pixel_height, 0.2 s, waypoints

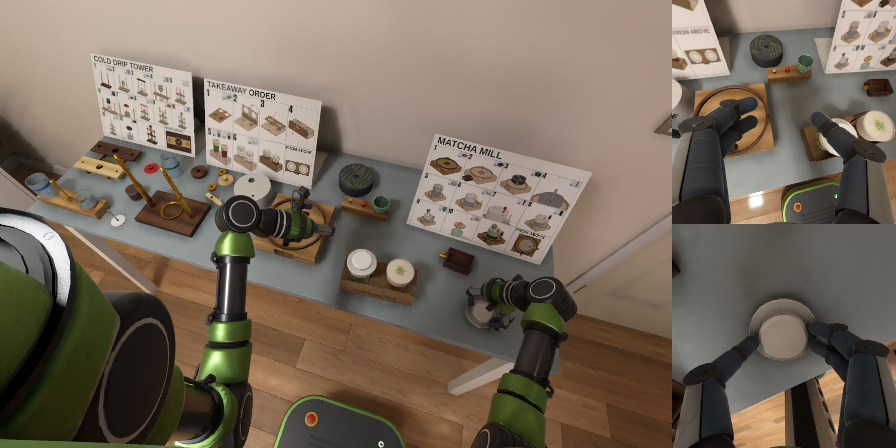R 403 884 304, 1 100 0, 68 -1 -73, 56, tips 0 -37 146, 12 36 147, -12 36 147. L -43 670 472, 40 67 63, 85 0 -53, 58, tips 0 38 146, 12 -37 147, -12 -37 147. Base. Camera 910, 0 83 56, 100 0 0

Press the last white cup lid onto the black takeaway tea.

R482311027501499500492t500501500i500495500m500492500 L318216241500499500499t500500499i500501499m500502499 B501500500
